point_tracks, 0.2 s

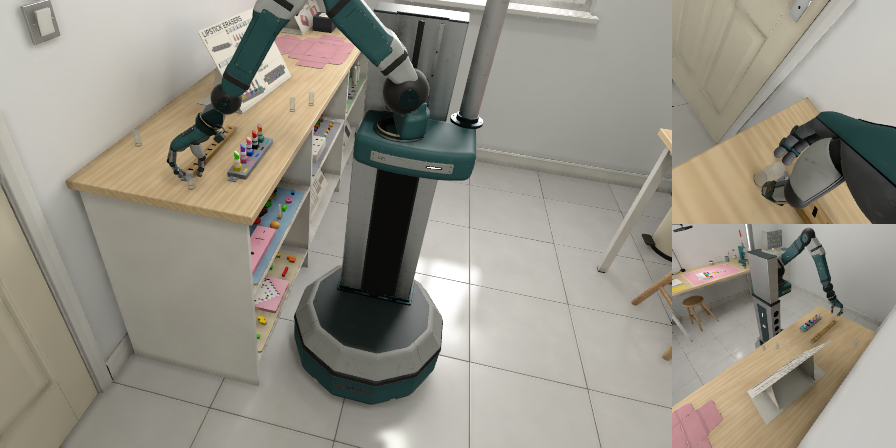R -397 -141 1230, -6 78 62, -100 -3 -7, 33, tips 15 23 125, 24 70 125, 7 71 125. Base. Camera 1526, 6 -78 -62
0: (182.3, 130.6, 1.156)
1: (198.6, 171.2, 1.232)
2: (178.8, 170.5, 1.229)
3: (0.015, 0.023, 0.125)
4: (0.024, 0.070, 0.125)
5: (0.007, 0.071, 0.125)
base: (0.000, 0.000, 0.000)

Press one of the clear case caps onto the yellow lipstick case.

0: (182.6, 132.2, 1.159)
1: (198.8, 172.6, 1.235)
2: (179.0, 171.9, 1.231)
